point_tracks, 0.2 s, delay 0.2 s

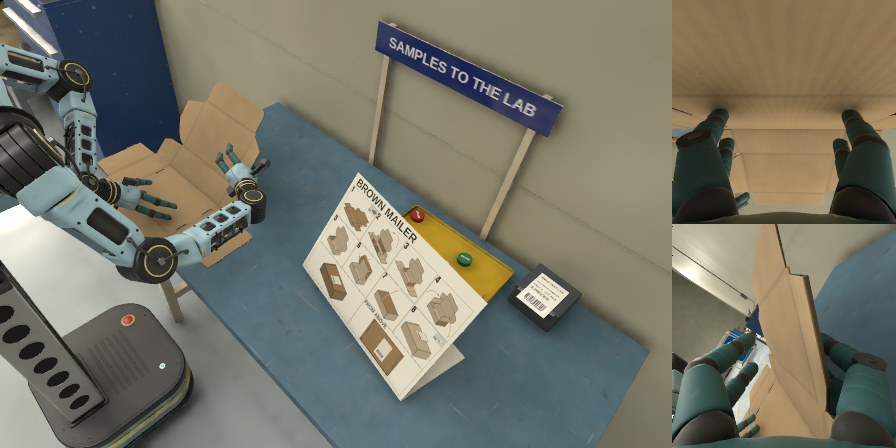R -286 -183 1274, -36 -63 69, 55 46 70, 59, tips 18 -38 131, 19 38 131, -19 40 131, -19 -38 131. L -513 -71 1288, 49 7 87, -71 -55 45, 112, tips 19 68 130, 19 -66 131, -19 -66 131, -19 66 131. Base. Camera 956, 6 -68 -73
0: (243.3, 182.6, 1.191)
1: (224.1, 150.6, 1.246)
2: (243.8, 166.1, 1.301)
3: (0.018, -0.038, 0.131)
4: (0.019, 0.038, 0.131)
5: (-0.019, 0.040, 0.131)
6: (-0.019, -0.038, 0.131)
10: (118.1, 193.0, 1.184)
11: (144.3, 186.6, 1.317)
12: (168.6, 210.5, 1.259)
13: (0.019, 0.068, 0.130)
14: (0.019, -0.066, 0.131)
15: (-0.019, -0.066, 0.131)
16: (-0.019, 0.066, 0.131)
base: (0.000, 0.000, 0.000)

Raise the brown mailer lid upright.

0: (234.4, 185.7, 1.161)
1: (206.2, 155.7, 1.202)
2: (231.2, 162.5, 1.259)
3: (0.018, -0.038, 0.130)
4: (0.019, 0.037, 0.131)
5: (-0.019, 0.028, 0.130)
10: (116.2, 198.4, 1.191)
11: (145.3, 188.6, 1.319)
12: (167.5, 211.0, 1.263)
13: (0.021, 0.061, 0.132)
14: (0.019, -0.067, 0.130)
